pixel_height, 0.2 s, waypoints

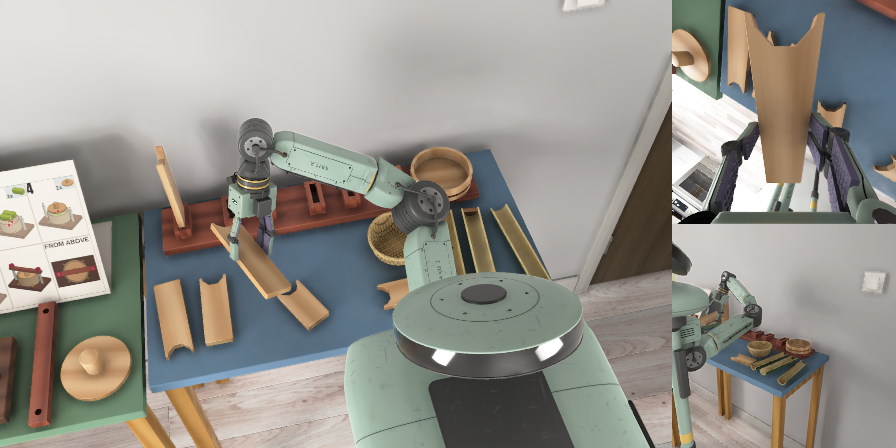R -235 1156 846, -15 91 -38, 76 35 54, 61. Base. Camera 1341, -4 79 61, 100 5 0

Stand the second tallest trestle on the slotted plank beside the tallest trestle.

R245246183507489506490 B500500500
